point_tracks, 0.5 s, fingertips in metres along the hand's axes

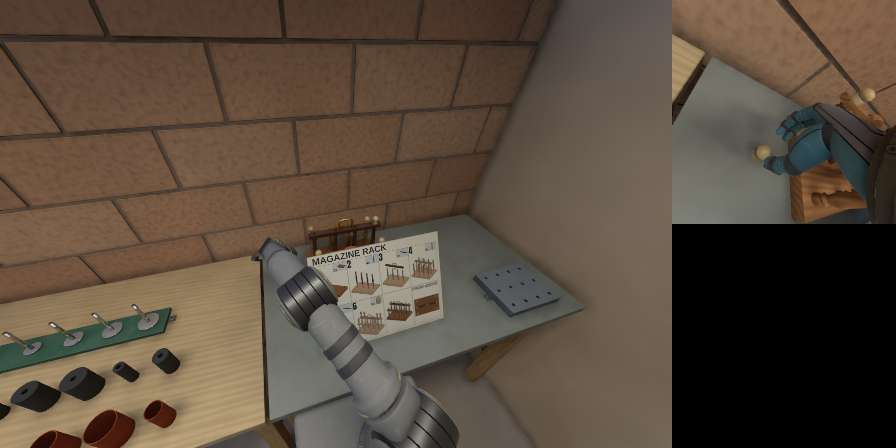R -177 161 867, 0 79 61, 24 -59 77, 34, tips 12 16 105, 20 63 106, 6 63 106. Base. Camera 719, 0 -79 -61
0: (285.0, 241.7, 0.793)
1: (286.5, 270.0, 0.846)
2: (292.0, 259.7, 0.888)
3 thumb: (0.012, 0.016, 0.105)
4 index: (0.020, 0.063, 0.106)
5 middle: (0.006, 0.063, 0.106)
base: (0.000, 0.000, 0.000)

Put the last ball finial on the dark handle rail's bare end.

0: (286.5, 249.2, 0.818)
1: (288.1, 275.7, 0.872)
2: (292.9, 266.3, 0.910)
3 thumb: (0.012, 0.020, 0.105)
4 index: (0.020, 0.059, 0.106)
5 middle: (0.006, 0.060, 0.106)
